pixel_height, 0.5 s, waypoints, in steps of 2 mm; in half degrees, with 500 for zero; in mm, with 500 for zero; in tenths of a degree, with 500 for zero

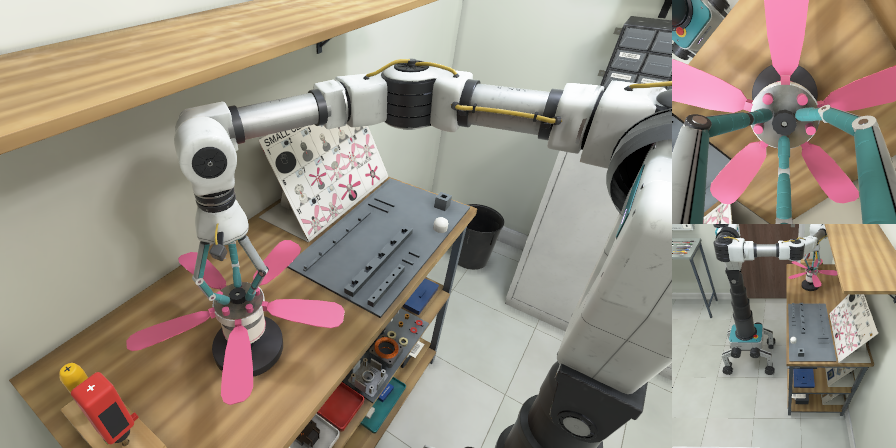R -184 574 532, 1 100 0, -94 1 34, 33, tips 0 -23 200, 20 12 200, -20 12 200. Base. Camera 1544, 0 61 79, 100 0 0

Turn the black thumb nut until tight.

R236292484499453500499t500500500i500500500m500500500
